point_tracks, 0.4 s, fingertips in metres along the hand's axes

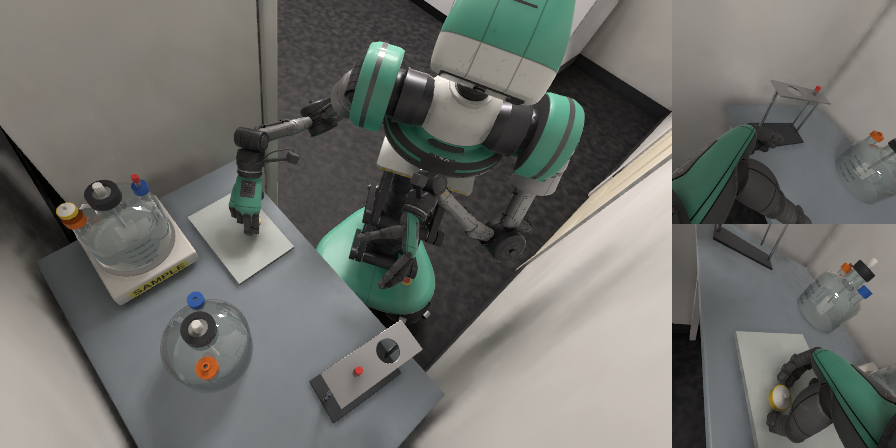R -216 -9 991, -14 52 85, -5 85 -52, 42, tips 15 18 124, 24 75 125, 6 75 126, -10 40 66, -22 39 60. L 81 81 838, -87 46 15, -39 -85 35, 96, tips 15 12 123, 21 -106 124, 4 -106 125, -13 -107 122, -28 -104 102. Base. Camera 893, 13 -51 -85
0: (251.4, 193.2, 0.889)
1: (255.7, 209.8, 1.007)
2: (252.0, 229.5, 0.975)
3 thumb: (0.015, 0.018, 0.124)
4 index: (0.024, 0.075, 0.125)
5 middle: (0.006, 0.075, 0.126)
6 ring: (-0.010, 0.040, 0.066)
7 little: (-0.022, 0.039, 0.060)
10: (419.6, 234.6, 0.820)
11: (360.5, 236.6, 0.859)
12: (382.3, 282.3, 0.818)
13 thumb: (0.015, 0.012, 0.123)
14 index: (0.021, -0.106, 0.124)
15 middle: (0.004, -0.106, 0.125)
16 ring: (-0.013, -0.107, 0.122)
17 little: (-0.028, -0.104, 0.102)
base: (0.000, 0.000, 0.000)

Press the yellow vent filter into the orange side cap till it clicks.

0: (251.3, 193.1, 0.889)
1: (254.8, 214.3, 0.999)
2: (252.8, 224.6, 0.982)
3 thumb: (0.015, 0.029, 0.125)
4 index: (0.024, 0.063, 0.125)
5 middle: (0.006, 0.065, 0.125)
6 ring: (-0.011, 0.040, 0.066)
7 little: (-0.021, 0.039, 0.060)
10: (419.6, 234.5, 0.820)
11: (360.6, 236.6, 0.859)
12: (382.3, 282.2, 0.818)
